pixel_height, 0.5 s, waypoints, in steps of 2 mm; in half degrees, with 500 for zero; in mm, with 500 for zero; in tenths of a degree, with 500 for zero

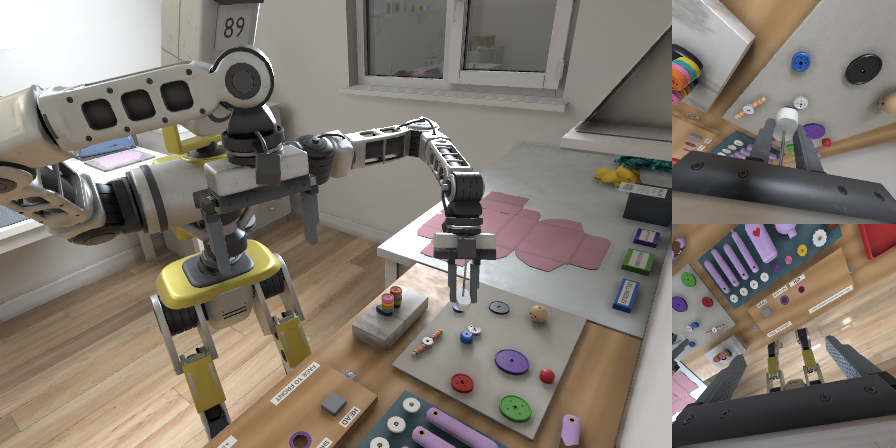R -100 263 463, 0 100 0, -85 0 -53, 110. L 218 502 660, -6 90 -43, 99 -1 -15, 27. Base. Camera 1369, -3 45 89, 100 6 0

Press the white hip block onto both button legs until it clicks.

R269246554 L419282444500545501474 B500500500
